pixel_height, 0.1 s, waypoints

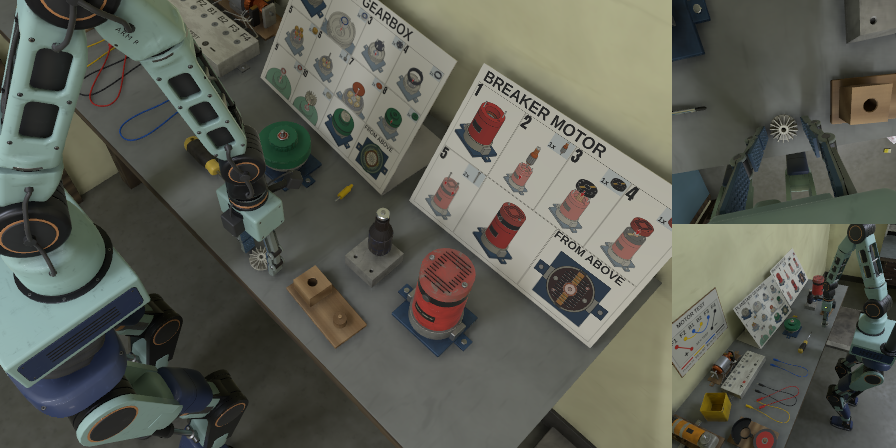R -139 982 582, 0 100 0, 73 0 -68, 60. Base. Camera 1005, 0 84 55, 100 0 0

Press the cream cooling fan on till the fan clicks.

R260253023500501500459 B500500500
